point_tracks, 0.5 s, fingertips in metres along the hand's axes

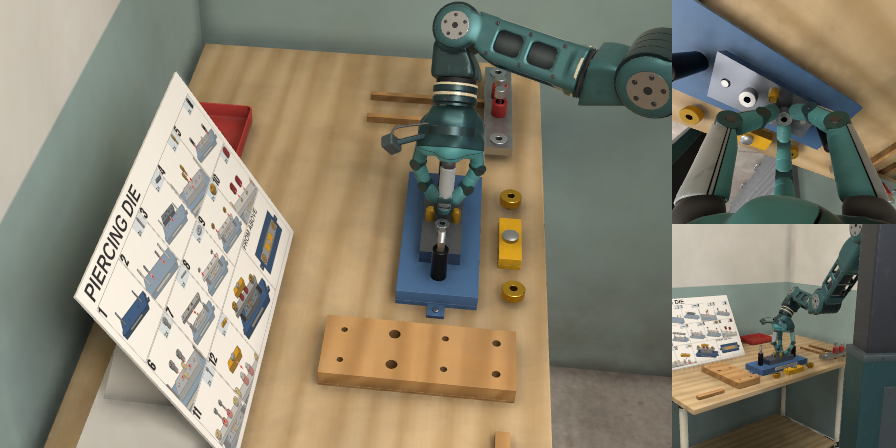R 154 -37 1546, -1 76 65, 12 -64 76, 15, tips 0 -16 152, 14 8 152, -14 8 152. Base. Camera 1849, 0 -76 -66
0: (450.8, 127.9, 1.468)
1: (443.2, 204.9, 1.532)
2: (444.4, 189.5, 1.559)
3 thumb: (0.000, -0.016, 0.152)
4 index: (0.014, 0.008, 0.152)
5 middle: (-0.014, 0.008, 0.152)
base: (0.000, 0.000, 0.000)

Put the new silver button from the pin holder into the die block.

0: (450.6, 131.3, 1.471)
1: (442.9, 208.9, 1.534)
2: (444.2, 191.5, 1.564)
3 thumb: (0.000, -0.018, 0.152)
4 index: (0.016, 0.010, 0.153)
5 middle: (-0.016, 0.009, 0.153)
